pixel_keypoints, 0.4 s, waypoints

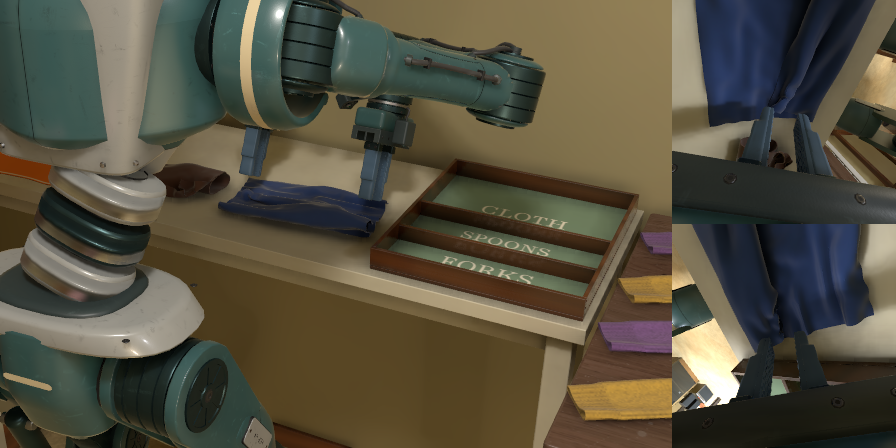R 53 -48 1526, -19 98 8, 46 2 89, 22. L -134 -89 1603, -20 98 8, -31 1 -95, 22. Base. Camera 719, 1 -89 -46

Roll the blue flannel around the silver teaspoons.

R549318495529438508548434506 L425291494414406504421400508 B500500500
